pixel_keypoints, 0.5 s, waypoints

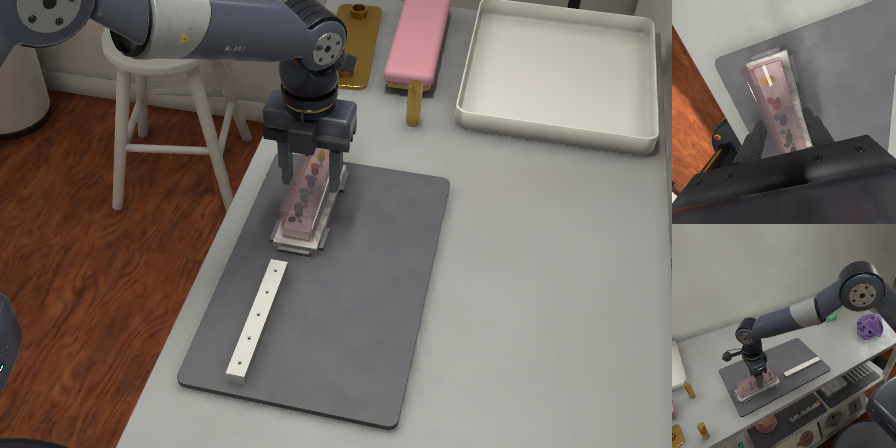R -34 -62 1145, -1 70 71, 97 17 -16, 54. Camera 833, 0 -71 -71

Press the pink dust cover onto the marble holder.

R472288477443393479505408477
